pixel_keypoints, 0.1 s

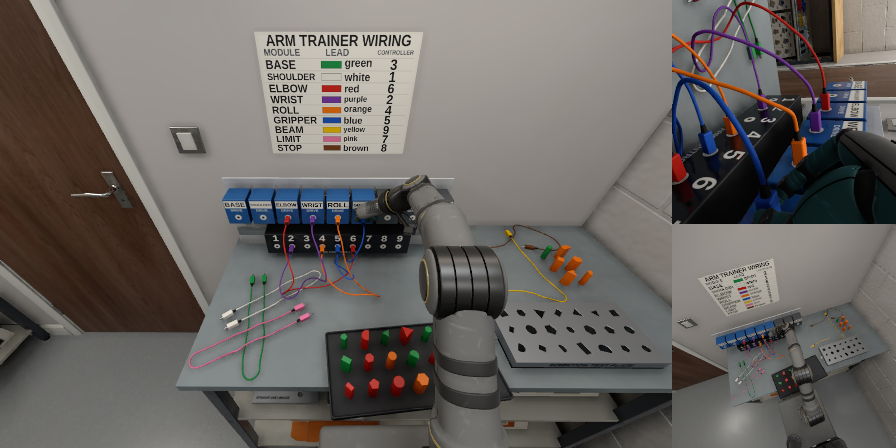R 82 -13 784, -2 24 97, -100 2 -2, 0, tips 17 31 104, 15 50 105, 5 38 52. Base. Camera 667, 0 -77 -63

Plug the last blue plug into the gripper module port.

R532474500532492500522492500t499522490i503477490m500500500 B500500500
